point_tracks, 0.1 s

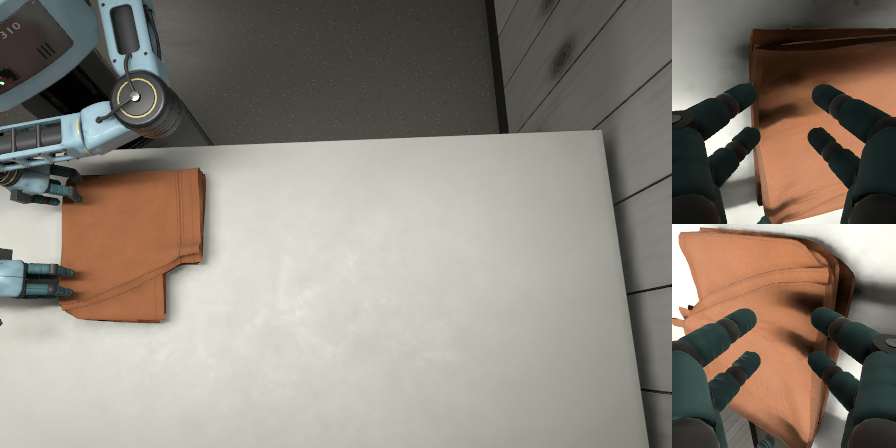R -528 113 1104, 56 16 81, -83 15 54, 37, tips 18 -27 131, 19 26 131, -19 27 131, -19 -27 131. L -534 -66 1148, 28 20 94, 96 -9 -27, 38, tips 19 27 131, 19 -27 131, -19 -26 131, -19 27 131. Base. Camera 1188, 0 -22 -98
0: (-9.3, 277.2, 1.006)
1: (65.2, 281.2, 1.089)
2: (48.1, 284.0, 1.119)
3: (0.018, -0.027, 0.131)
4: (0.019, 0.026, 0.131)
5: (-0.019, 0.027, 0.131)
6: (-0.019, -0.027, 0.131)
10: (15.7, 172.6, 1.036)
11: (76.5, 188.1, 1.141)
12: (52.2, 191.3, 1.156)
13: (0.019, 0.027, 0.131)
14: (0.019, -0.027, 0.131)
15: (-0.019, -0.026, 0.131)
16: (-0.019, 0.027, 0.131)
base: (0.000, 0.000, 0.000)

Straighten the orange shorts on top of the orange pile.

0: (-10.0, 274.4, 0.981)
1: (62.1, 279.9, 1.075)
2: (40.9, 282.4, 1.099)
3: (0.019, -0.027, 0.131)
10: (17.3, 168.8, 1.016)
11: (73.2, 186.4, 1.127)
12: (45.8, 188.7, 1.136)
14: (0.019, -0.028, 0.131)
